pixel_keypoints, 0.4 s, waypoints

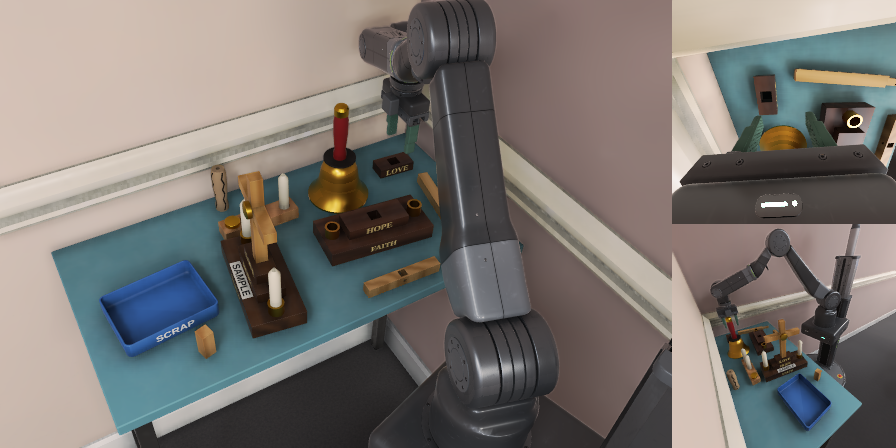R 137 -182 1423, -3 72 69, 46 63 -63, 61. Camera 971, 3 -72 -70

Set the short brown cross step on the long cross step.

R563320550548372546566403547
